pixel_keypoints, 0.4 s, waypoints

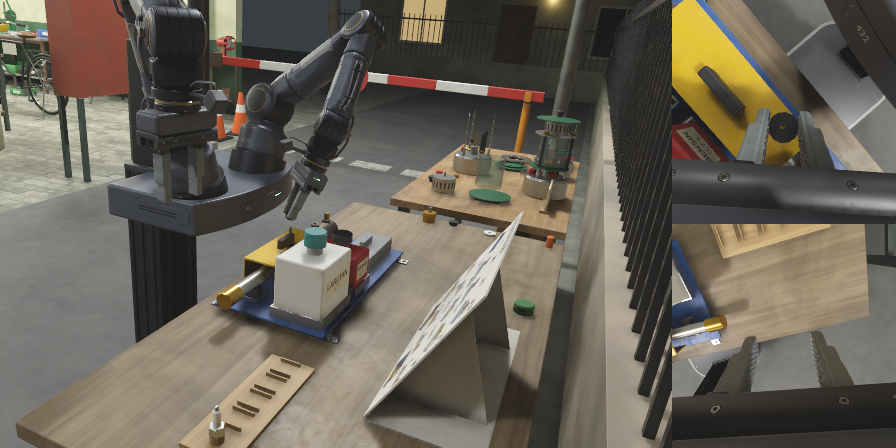R -234 -51 826, -7 94 35, -56 25 -79, 48. L -110 -29 1326, -45 88 18, -35 -35 87, 25. Base. Camera 592, 7 -94 -35

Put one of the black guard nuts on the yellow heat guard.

R342329500 L476429508451491505457498510 B500500500
